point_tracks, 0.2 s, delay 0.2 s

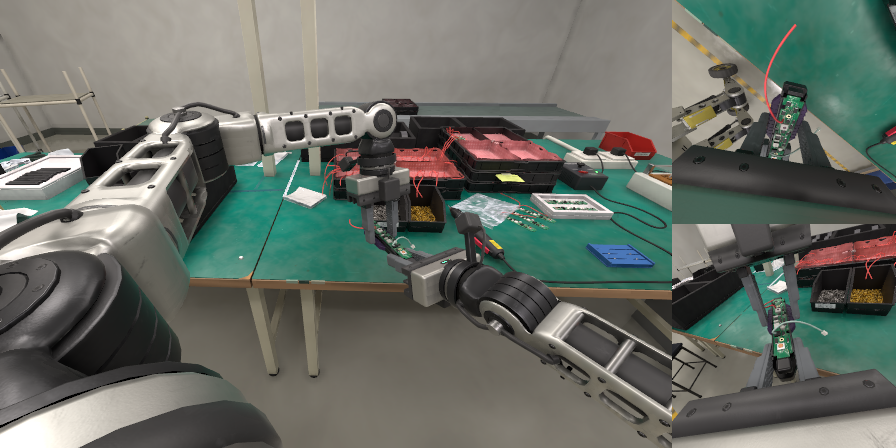R 119 61 504, -42 -16 89, 89 -25 38, 27. L 89 18 548, 11 93 35, 89 -25 37, 41. Camera 1191, 0 -83 -56
0: (453.5, 279.0, 0.397)
1: (389.9, 260.6, 0.495)
2: (410.8, 253.0, 0.513)
10: (376.4, 171.8, 0.506)
11: (392.8, 228.4, 0.559)
12: (367.1, 236.4, 0.536)

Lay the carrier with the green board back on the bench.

0: (453.4, 279.6, 0.397)
1: (384.1, 262.7, 0.491)
2: (416.1, 251.1, 0.518)
10: (376.4, 171.7, 0.506)
11: (390.8, 229.0, 0.557)
12: (369.2, 235.7, 0.538)
